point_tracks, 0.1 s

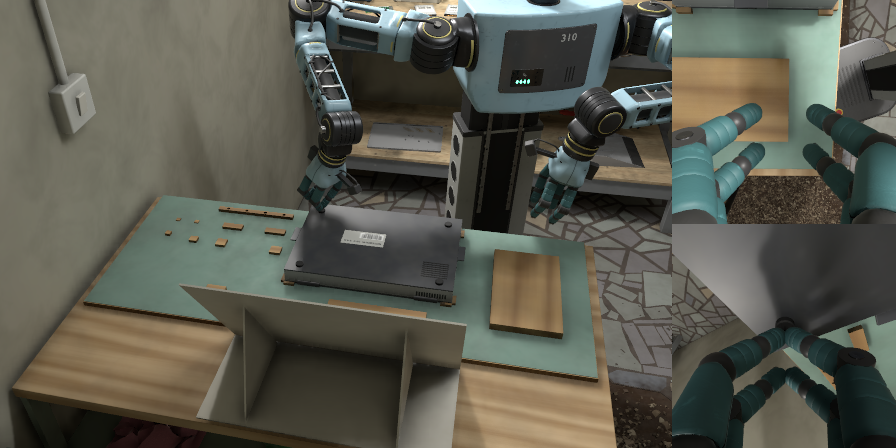R -43 -56 1482, -24 60 77, -68 46 -57, 0, tips 18 -6 131, 19 8 131, -19 7 131, -19 -5 131. L 407 -33 1302, -24 73 64, 22 -60 77, 33, tips 18 25 131, 19 -24 131, -19 -24 131, -19 24 131. Base. Camera 925, -3 -80 -60
0: (328.5, 161.7, 1.390)
1: (318.9, 195.8, 1.488)
2: (312.6, 199.7, 1.476)
3: (0.018, -0.006, 0.131)
4: (0.019, 0.008, 0.131)
5: (-0.019, 0.007, 0.131)
6: (-0.019, -0.005, 0.131)
10: (572.2, 157.2, 1.225)
11: (543.5, 198.4, 1.322)
12: (544.0, 214.1, 1.281)
13: (0.018, 0.025, 0.131)
14: (0.019, -0.024, 0.131)
15: (-0.019, -0.024, 0.131)
16: (-0.019, 0.024, 0.131)
base: (0.000, 0.000, 0.000)

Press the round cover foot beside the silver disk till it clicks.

0: (328.3, 164.9, 1.394)
1: (318.9, 198.5, 1.492)
2: (312.5, 202.5, 1.480)
3: (0.018, 0.001, 0.128)
4: (0.019, -0.001, 0.128)
5: (-0.019, 0.001, 0.128)
6: (-0.019, 0.001, 0.128)
10: (571.8, 157.5, 1.225)
11: (543.1, 198.8, 1.322)
12: (543.6, 214.4, 1.281)
13: (0.018, 0.025, 0.132)
14: (0.019, -0.025, 0.131)
16: (-0.019, 0.023, 0.131)
